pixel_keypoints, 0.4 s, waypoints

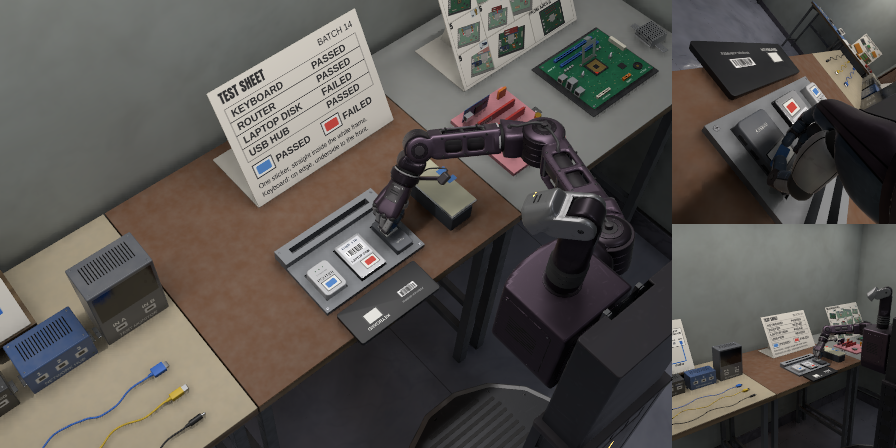R 128 7 1939, -1 60 80, -59 64 -49, 6, tips 14 26 90, 15 53 93, 6 37 62, -8 34 56, -18 33 50. Base. Camera 2430, -2 -57 -82

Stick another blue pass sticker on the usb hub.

R558457498556503497552511499t500500500i500500499m500500500l501500500 B500500500
